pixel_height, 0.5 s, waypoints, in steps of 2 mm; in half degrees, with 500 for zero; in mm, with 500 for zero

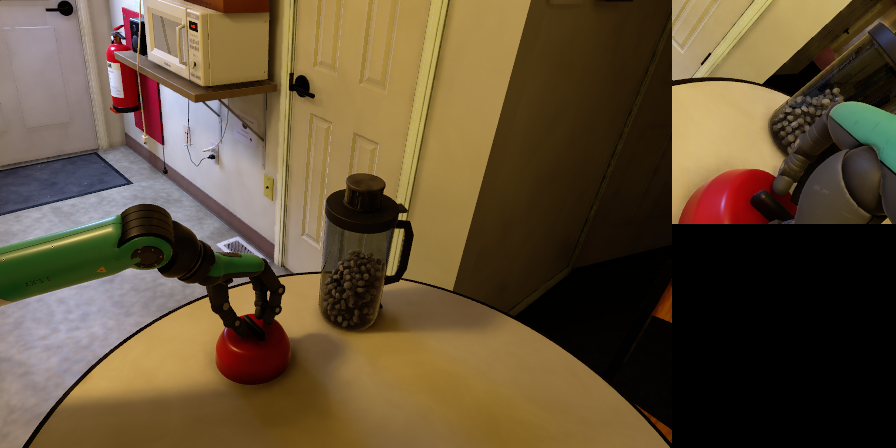R -93 587 658, 26 96 -6, 67 -14 73, 26, tips 22 35 153, 30 82 155, 6 82 154. Camera 1423, 5 50 86, 100 -9 0

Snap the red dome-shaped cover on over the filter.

R250319417500500500482t499508500i500490500m500490500
